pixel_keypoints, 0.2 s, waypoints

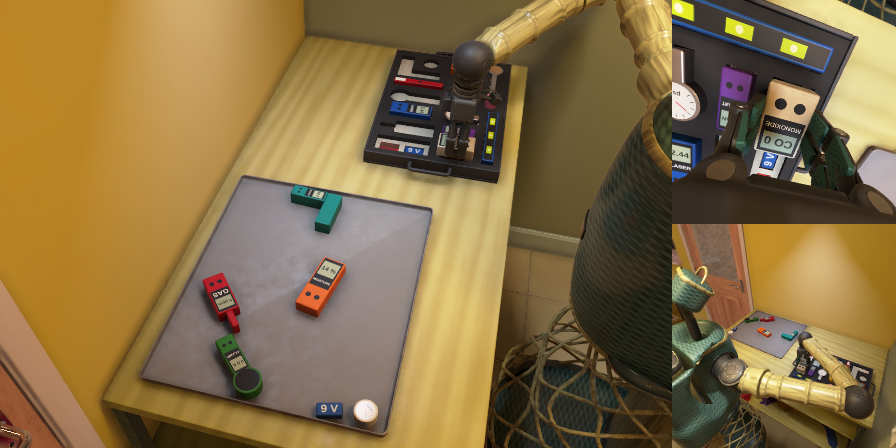R 301 -206 1587, -1 68 73, -23 71 -66, 56. Base. Camera 1899, 0 -68 -73

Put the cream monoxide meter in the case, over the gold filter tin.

R627318502621364501618390504 B500500500
